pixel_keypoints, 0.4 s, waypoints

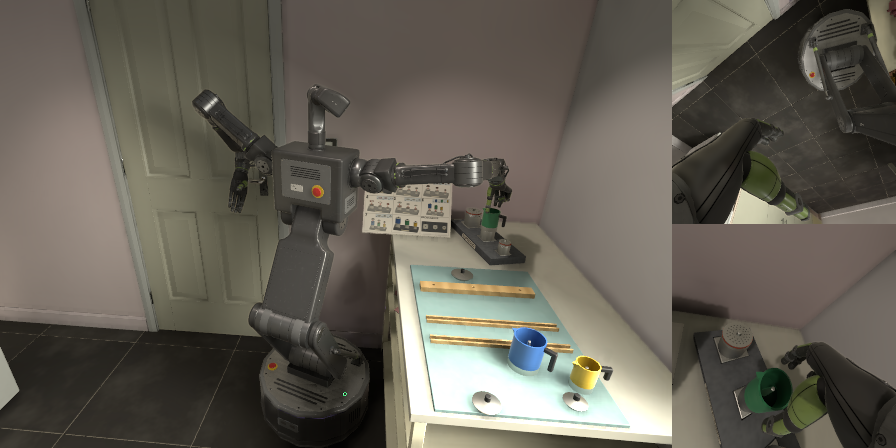R 652 -71 1628, -3 91 42, 69 -29 66, 83, tips 15 -2 124, 24 96 125, 6 96 125, -10 40 66, -21 39 59. L -418 -102 1681, -4 67 -74, 16 -73 -67, 96, tips 15 12 123, 21 -106 124, 4 -106 125, -13 -107 122, -28 -104 102. Base. Camera 785, 2 -91 -42

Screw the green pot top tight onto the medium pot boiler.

R661432500657480493654466507t500500500i500501500m500500500r500500500l501499499 L408438500402447500402478500 B500500500
